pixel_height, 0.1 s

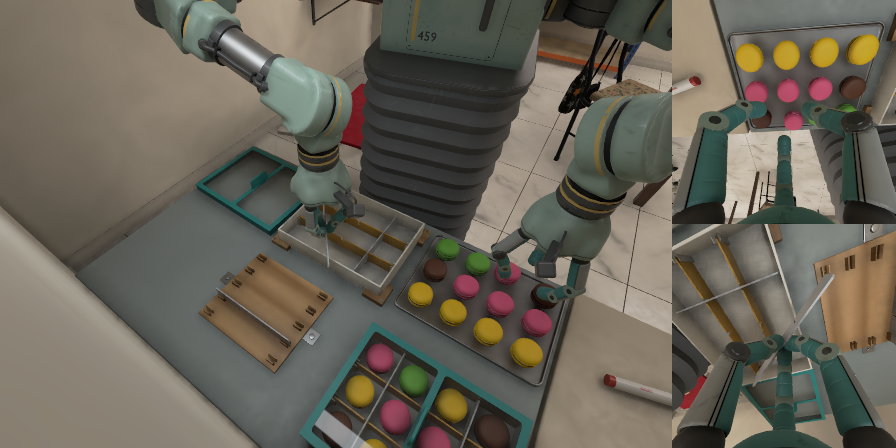R -31 461 398, 0 100 0, -100 0 -10, 0, tips 0 -8 147, 6 4 146, -6 4 146. L 279 433 277, 0 100 0, -99 0 15, 47, tips 0 32 147, 27 -16 147, -28 -16 147. Base. Camera 553, -2 75 66, 100 2 0

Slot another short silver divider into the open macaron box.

R333218091500524500501t500514493i485490490m513490491 L528272119500500500501t500501500i501500500m500500500 B500500500
